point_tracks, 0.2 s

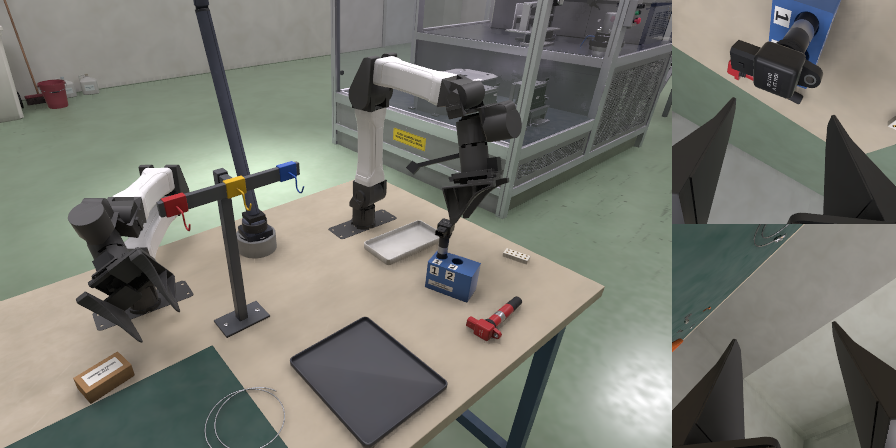R -306 166 767, 59 60 -54, 76 -63 14, 75. L 263 -18 955, 13 99 9, 57 -15 81, 75. Camera 1493, -1 -86 -51
0: (131.2, 274.0, 0.831)
1: (132.8, 338.9, 0.760)
2: (178.4, 302.2, 0.773)
10: (452.3, 158.1, 0.944)
11: (465.8, 211.6, 0.993)
12: (450.4, 217.7, 0.917)

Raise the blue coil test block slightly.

10: (461.5, 175.3, 0.913)
11: (472.2, 223.9, 0.984)
12: (456.8, 238.5, 0.911)
